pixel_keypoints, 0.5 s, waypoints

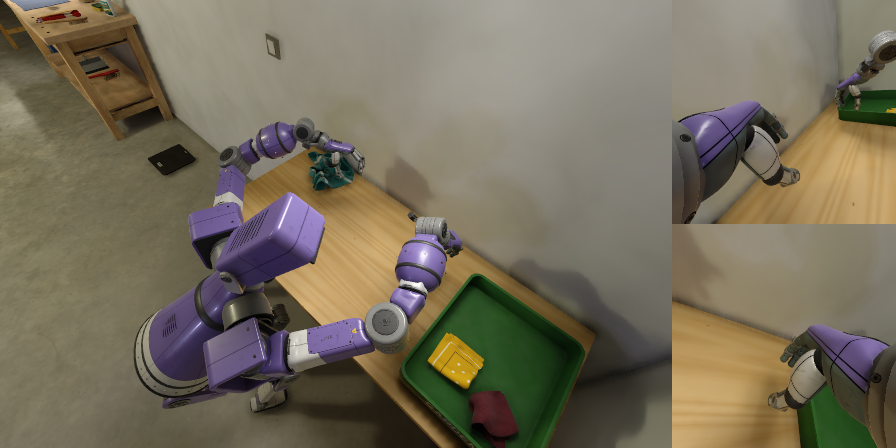R 338 93 997, -3 61 79, 92 -30 27, 54, tips 15 12 124, 21 81 125, 4 81 125, -13 82 122. L 54 -187 1095, 34 83 45, -94 29 17, 52, tips 15 -13 124, 21 -80 125, 4 -81 125, -13 -80 122. Base. Camera 1778, 3 -61 -79

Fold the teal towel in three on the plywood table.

R612508500t500500500i500500500m500500500r500500500 L503375500507426499522418501t500500500i500500500m500500500r500500500 B462568549
